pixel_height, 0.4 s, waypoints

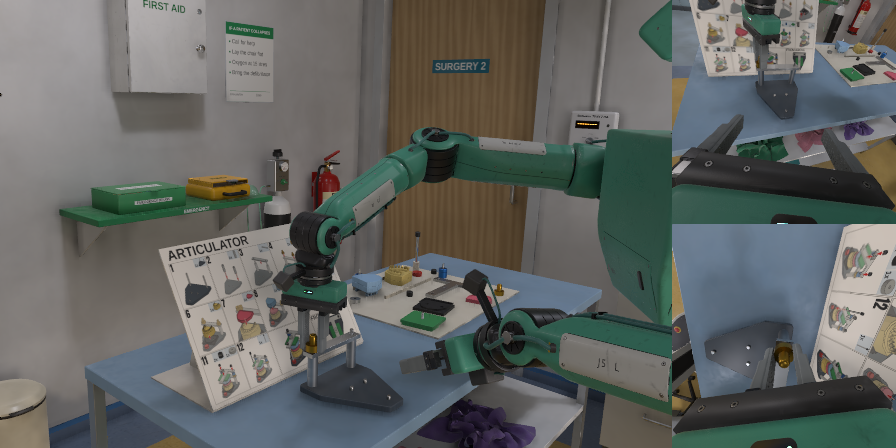R -31 443 1035, 0 100 1, -92 -1 40, 25. L 168 385 849, -42 50 76, 88 1 48, 110. Base. Camera 540, 1 21 98, 100 -3 0

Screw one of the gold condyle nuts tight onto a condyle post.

R312342098499501500515 L439358156 B500500500
